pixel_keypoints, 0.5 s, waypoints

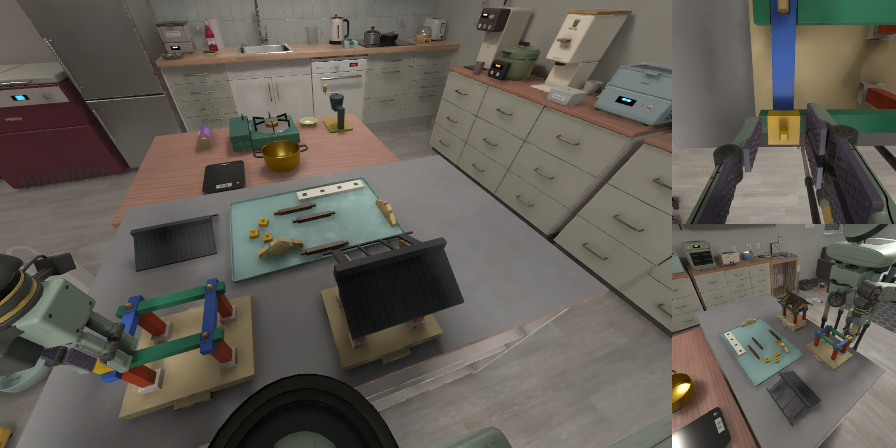R -331 188 339, 0 72 70, 96 -20 20, 37. Base. Camera 1335, 0 -72 -70

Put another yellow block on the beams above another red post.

R167593413 B500500500
